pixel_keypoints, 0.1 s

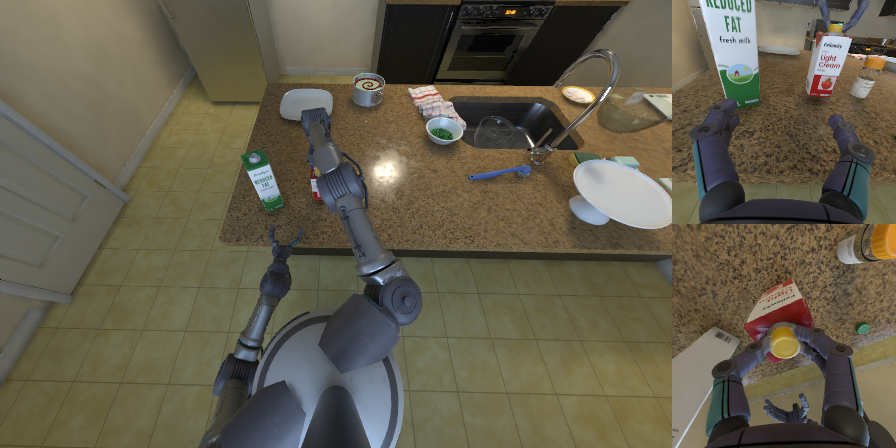R -54 -177 723, 0 50 87, 92 34 -19, 18, tips 0 -15 95, 8 13 96, -8 15 96. L -152 20 689, 5 -81 59, 100 4 -2, 76, tips 0 44 96, 8 -43 97, -8 -43 97. Camera 1605, 0 -50 -87

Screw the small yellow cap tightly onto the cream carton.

R490371509488415506495418510t500533476i500475486m500470482 L442562500466509499433507500t500500500i500500500m500500500
